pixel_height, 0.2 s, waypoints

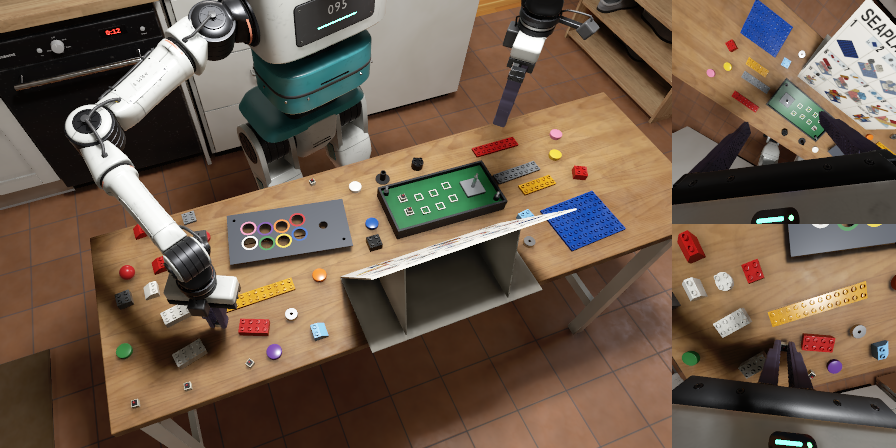R -254 996 421, 0 100 0, 100 0 -9, 13. L 352 723 792, 0 100 0, -43 0 -91, 128. Base. Camera 1046, -1 83 55, 100 1 0

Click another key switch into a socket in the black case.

R232307066500498500487 L508097323 B500500500
